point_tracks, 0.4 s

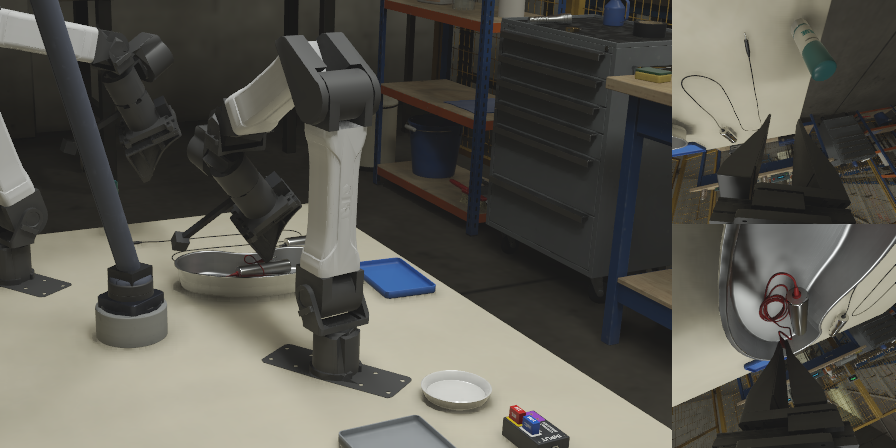R -112 49 1676, 42 58 70, -45 -53 72, 5. L -340 -94 1877, 32 72 62, -26 -56 79, 34. Camera 628, 3 -95 -31
0: (226.2, 209.2, 1.593)
1: (267.0, 258.7, 1.667)
2: (260.5, 249.9, 1.685)
10: (111.6, 116.9, 1.802)
11: (140.4, 162.0, 1.898)
12: (144.0, 178.0, 1.856)

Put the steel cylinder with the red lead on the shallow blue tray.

0: (273.1, 192.4, 1.552)
1: (306.5, 239.4, 1.638)
2: (295.6, 232.7, 1.652)
10: (125.6, 135.1, 1.735)
11: (164.7, 173.4, 1.832)
12: (171.7, 189.5, 1.791)
